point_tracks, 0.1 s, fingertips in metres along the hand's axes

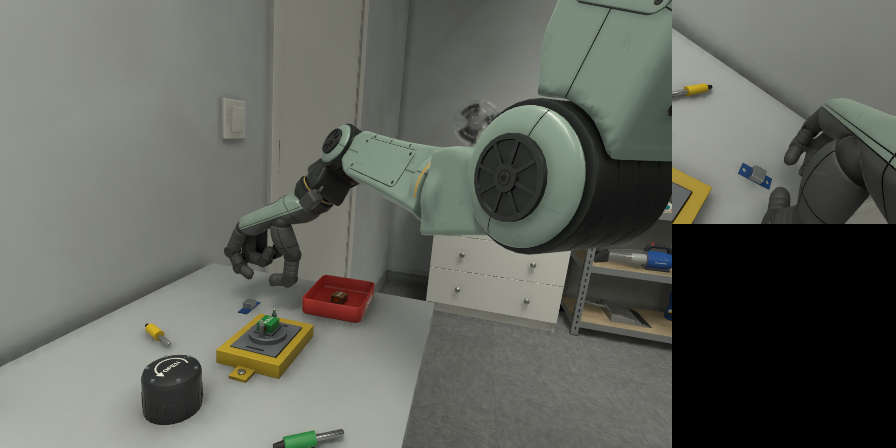R -125 97 671, -12 96 25, -91 -21 35, 18, tips 22 29 129, 23 80 131, 8 53 89, -13 48 80. Camera 296, 6 -97 -23
0: (265.8, 211.6, 0.641)
1: (269.9, 284.0, 0.664)
2: (250.8, 278.1, 0.678)
3 thumb: (0.022, 0.029, 0.129)
4 index: (0.023, 0.080, 0.131)
5 middle: (0.008, 0.053, 0.089)
6 ring: (-0.013, 0.048, 0.080)

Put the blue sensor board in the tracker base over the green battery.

0: (265.5, 212.4, 0.640)
1: (268.7, 284.6, 0.664)
2: (251.3, 279.2, 0.677)
3 thumb: (0.022, 0.031, 0.129)
4 index: (0.024, 0.079, 0.130)
